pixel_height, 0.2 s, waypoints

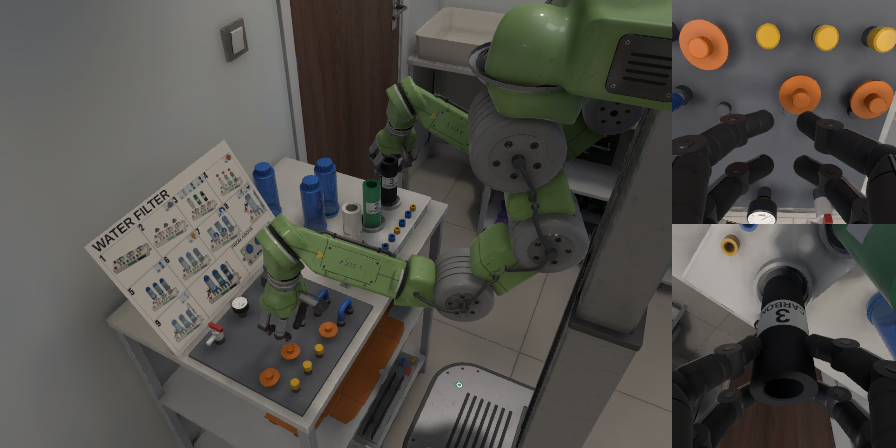R 95 751 1076, -10 92 38, -97 0 -26, 28, tips 19 -22 146, 18 22 146, -18 21 146, -18 -21 146. L -149 828 636, -12 99 7, -50 0 -87, 15, tips 18 16 147, 18 -15 147, -18 -15 146, -18 16 146. Base. Camera 912, -4 66 75, 100 5 0

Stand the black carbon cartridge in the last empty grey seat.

R388167150500500500485t500509497i500485495m500484494r500516494 L284325084500500500499t500501500i500500499m500500500r500500500 B500500500
